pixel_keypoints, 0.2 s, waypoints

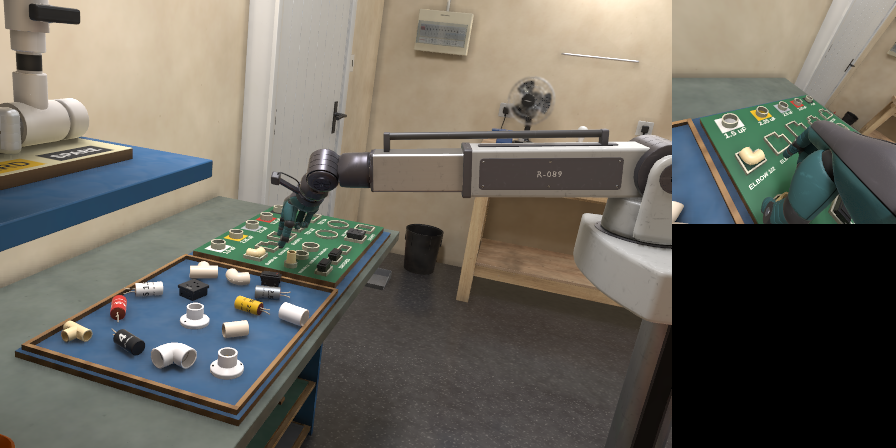R -127 29 1338, -37 90 25, -13 -32 94, 34, tips 15 11 122, 15 85 123, 6 36 87, -9 32 78, -18 32 70. Base. Camera 1337, 11 -95 -30

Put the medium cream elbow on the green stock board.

R447453466427529473431519469t500499500i500500500m500500499r500499499l500500501 B500500500
